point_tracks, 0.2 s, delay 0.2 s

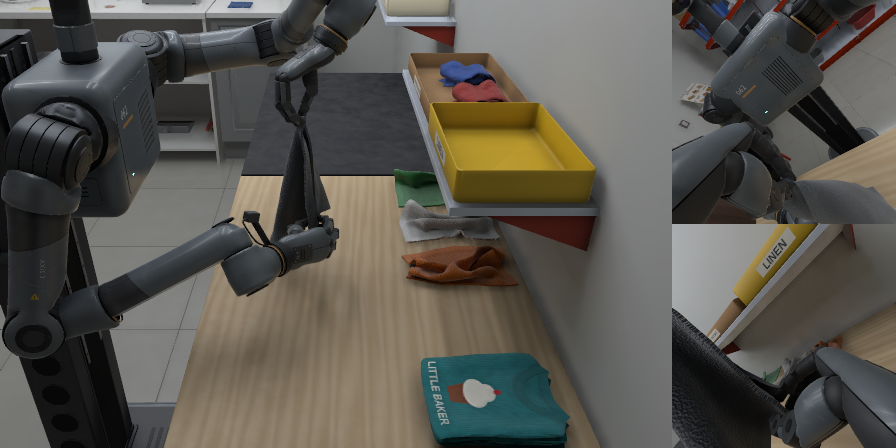R -47 -1 1226, 0 -35 94, 100 0 0, 13, tips 17 34 122, 25 63 124, 6 64 124, -14 63 121. L -70 -202 1141, 3 92 39, 97 -12 22, 0, tips 14 -44 121, 24 -54 124, 6 -54 124, -13 -49 121. Base. Camera 782, 0 -86 -51
0: (309.4, 245.7, 1.113)
1: (303.4, 222.6, 1.225)
2: (319.7, 222.5, 1.226)
3: (0.017, 0.034, 0.122)
4: (0.025, 0.063, 0.124)
5: (0.006, 0.064, 0.124)
6: (-0.014, 0.063, 0.121)
10: (294.2, 49.0, 1.094)
11: (302.9, 114.7, 1.143)
12: (292.4, 115.6, 1.139)
13: (0.014, -0.044, 0.121)
14: (0.024, -0.054, 0.124)
15: (0.006, -0.054, 0.124)
16: (-0.013, -0.049, 0.121)
base: (0.000, 0.000, 0.000)

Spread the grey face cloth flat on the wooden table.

0: (309.5, 245.7, 1.113)
1: (306.6, 222.5, 1.225)
2: (316.6, 222.5, 1.225)
3: (0.017, 0.034, 0.124)
4: (0.025, 0.059, 0.125)
5: (0.006, 0.059, 0.124)
6: (-0.014, 0.059, 0.121)
13: (0.022, -0.074, 0.104)
14: (0.022, -0.035, 0.114)
15: (0.006, -0.043, 0.119)
